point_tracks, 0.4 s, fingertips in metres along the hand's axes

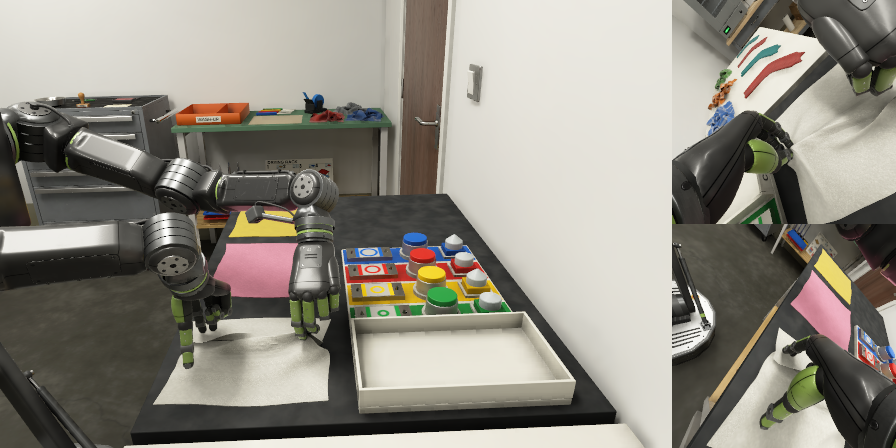R -220 188 765, 5 97 26, -2 -26 97, 96, tips 16 -12 123, 24 102 125, 6 106 125, -10 40 66, -21 39 60. L -43 168 770, 8 93 36, 7 -37 93, 0, tips 18 -47 123, 24 -60 125, 6 -42 123, -11 -43 56, -22 -41 51. Base. Camera 494, -2 -92 -38
0: (188.1, 269.9, 0.734)
1: (187.8, 359.4, 0.709)
2: (206.6, 323.6, 0.821)
3 thumb: (0.016, -0.012, 0.123)
4 index: (0.024, 0.102, 0.125)
5 middle: (0.006, 0.106, 0.125)
6 ring: (-0.010, 0.040, 0.066)
7 little: (-0.021, 0.039, 0.060)
10: (300.5, 260.2, 0.726)
11: (309.3, 323.5, 0.779)
12: (307.7, 330.6, 0.760)
13 thumb: (0.018, -0.047, 0.123)
14 index: (0.024, -0.060, 0.125)
15 middle: (0.006, -0.042, 0.123)
16 ring: (-0.011, -0.043, 0.056)
17 little: (-0.022, -0.041, 0.051)
base: (0.000, 0.000, 0.000)

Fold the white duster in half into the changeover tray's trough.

0: (189.5, 273.3, 0.740)
1: (188.9, 362.3, 0.711)
2: (207.6, 327.8, 0.824)
3 thumb: (0.015, -0.013, 0.123)
4 index: (0.024, 0.107, 0.123)
6 ring: (-0.010, 0.040, 0.065)
10: (300.6, 260.3, 0.726)
11: (309.3, 323.6, 0.779)
12: (307.8, 330.6, 0.760)
13 thumb: (0.016, -0.053, 0.120)
14 index: (0.023, -0.054, 0.123)
15 middle: (0.005, -0.041, 0.122)
